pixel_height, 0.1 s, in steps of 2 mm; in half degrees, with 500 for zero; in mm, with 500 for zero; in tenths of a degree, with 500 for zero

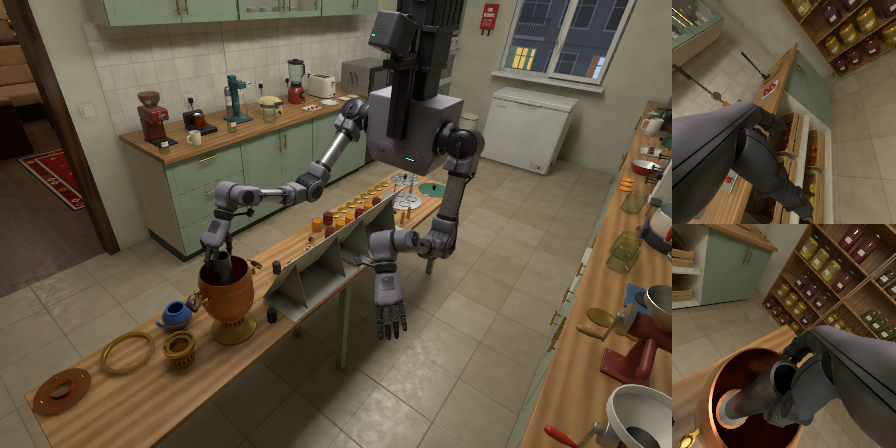R -351 778 935, -1 100 1, -35 0 -94, 64, tips 15 8 124, 24 86 126, 5 86 125, -11 40 65, -27 38 58. L 168 797 704, 17 97 -19, 12 17 98, 96, tips 15 12 123, 26 -105 124, 5 -106 125, -16 -106 122, -40 -102 103. Base. Camera 1117, 2 55 83, 100 -4 0

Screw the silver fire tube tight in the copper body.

R221258170499454499492t500506500i500496500m500495500r500500501l500500501 L384320160500500500500 B500500500
